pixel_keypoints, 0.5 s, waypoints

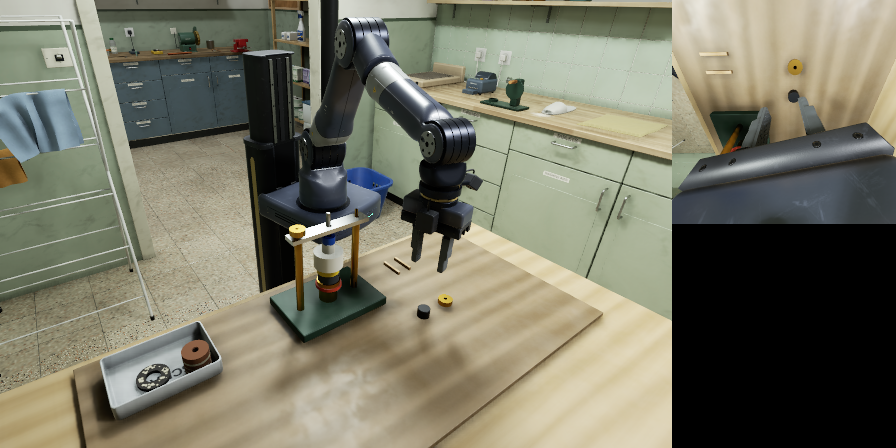R 172 65 753, -2 87 48, 77 32 -55, 42. Base. Camera 1360, 1 -88 -48

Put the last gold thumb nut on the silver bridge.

R620505547595579536627593551 B500500500
